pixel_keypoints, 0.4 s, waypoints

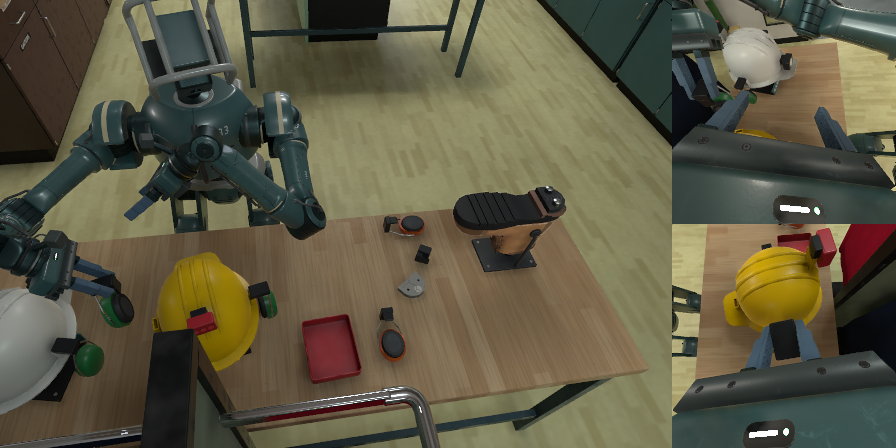R -454 118 837, 62 42 67, 29 67 -68, 32. L -428 -47 922, -78 56 26, -9 -52 85, 92. Base. Camera 1087, 4 -61 -79

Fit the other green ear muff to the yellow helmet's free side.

R243618577293632573294644603 L341417500311449500296486500
